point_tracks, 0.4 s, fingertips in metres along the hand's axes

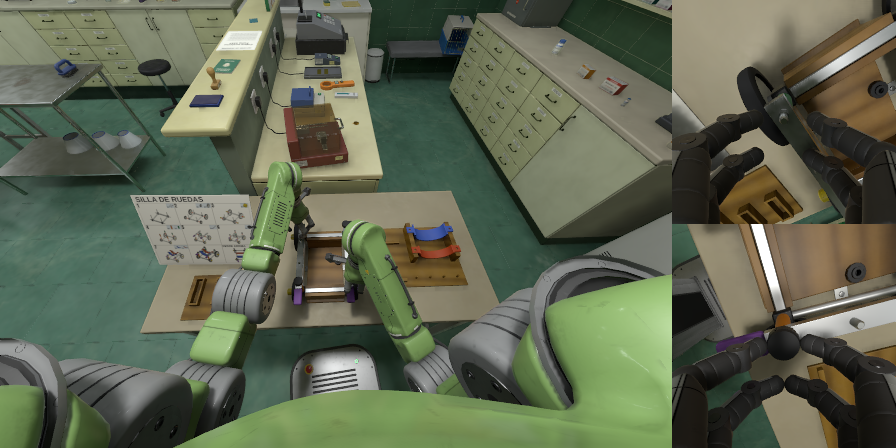R 60 173 694, 0 55 83, 21 -82 54, 27, tips 17 -21 146, 18 22 146, -18 8 141, -18 -8 141. L -135 16 803, 0 56 83, 85 44 -30, 36, tips 19 26 147, 18 -25 147, -18 -26 147, -18 25 147. Base. Head -8 56. Camera 824, 0 -56 -83
0: (357.7, 263.4, 0.594)
1: (353.2, 286.3, 0.681)
2: (355.6, 271.9, 0.707)
3 thumb: (0.017, -0.021, 0.146)
4 index: (0.018, 0.022, 0.146)
5 middle: (-0.018, 0.008, 0.141)
6 ring: (-0.018, -0.008, 0.141)
10: (292.0, 206.9, 0.704)
11: (303.7, 231.1, 0.795)
12: (291.3, 224.1, 0.811)
13 thumb: (0.019, 0.026, 0.147)
14 index: (0.018, -0.025, 0.147)
15 middle: (-0.018, -0.026, 0.147)
16 ring: (-0.018, 0.025, 0.147)
base: (0.000, 0.000, 0.000)
head: (-0.140, 0.979)

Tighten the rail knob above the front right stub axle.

0: (357.6, 263.3, 0.594)
1: (352.8, 287.9, 0.679)
2: (355.8, 270.4, 0.710)
3 thumb: (0.018, -0.026, 0.146)
4 index: (0.018, 0.027, 0.146)
5 middle: (-0.018, 0.025, 0.146)
6 ring: (-0.018, -0.025, 0.146)
10: (292.0, 206.9, 0.704)
11: (303.7, 231.1, 0.795)
12: (291.2, 224.0, 0.812)
14 index: (0.018, -0.026, 0.147)
16 ring: (-0.018, 0.026, 0.147)
head: (-0.138, 0.979)
